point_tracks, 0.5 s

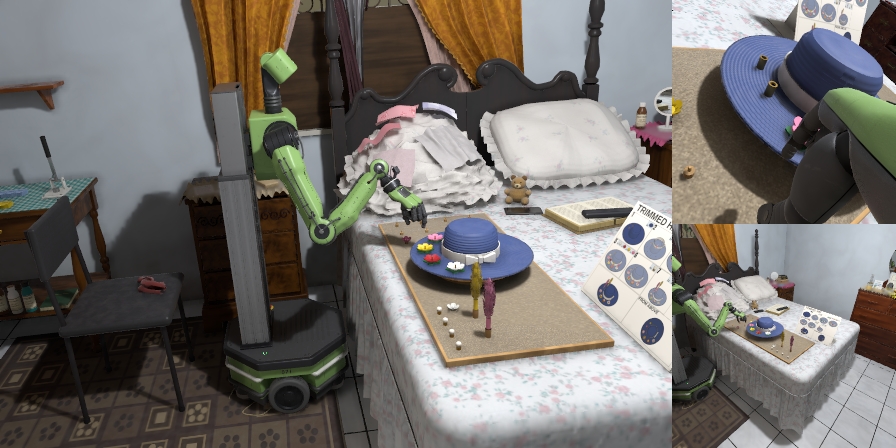R 273 -4 2051, 21 88 42, 71 15 -69, 31, tips 16 15 124, 15 79 126, 6 43 74, -10 40 66. Base. Camera 872, -7 -93 -36
0: (408.8, 190.3, 2.000)
1: (408.5, 220.8, 2.068)
2: (420.5, 223.1, 2.033)
3: (0.016, 0.015, 0.124)
4: (0.015, 0.079, 0.126)
5: (0.006, 0.043, 0.074)
6: (-0.010, 0.040, 0.066)
base: (0.000, 0.000, 0.000)

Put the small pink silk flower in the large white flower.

0: (403.5, 193.0, 2.054)
1: (399.8, 224.7, 2.109)
2: (413.7, 225.4, 2.086)
6: (-0.010, 0.040, 0.065)
